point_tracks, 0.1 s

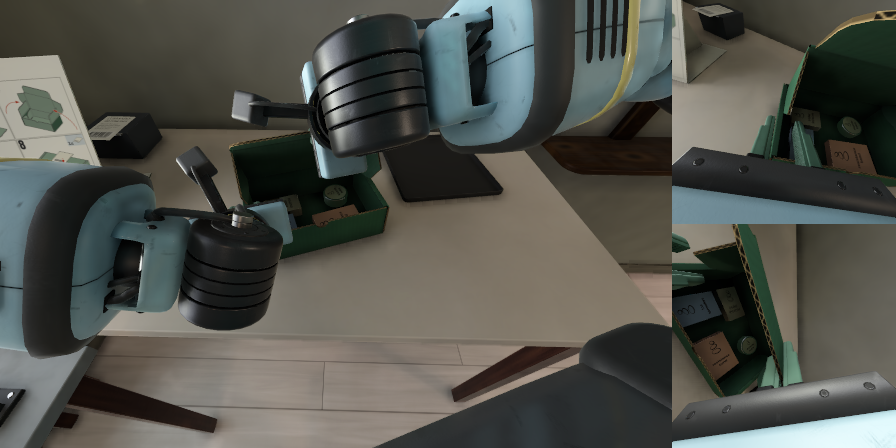R -26 -129 375, -24 -20 95, -18 -95 -25, 2. L -139 -19 401, -27 -26 93, 95 -22 21, 26. Base. Head -17 48. Camera 394, 0 -67 -74
0: (337.8, 119.0, 0.261)
1: (318.2, 141.6, 0.378)
2: (315.2, 125.7, 0.372)
10: (239.6, 234.3, 0.290)
11: (260.2, 207.6, 0.406)
12: (229.8, 213.8, 0.396)
base: (0.000, 0.000, 0.000)
head: (-0.298, 0.839)

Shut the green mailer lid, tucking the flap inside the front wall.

0: (337.8, 119.3, 0.261)
1: (318.1, 140.7, 0.377)
2: (315.3, 126.3, 0.372)
10: (240.7, 231.8, 0.306)
11: (253.8, 197.9, 0.414)
12: (231.9, 202.1, 0.407)
base: (0.000, 0.000, -0.001)
head: (-0.299, 0.837)
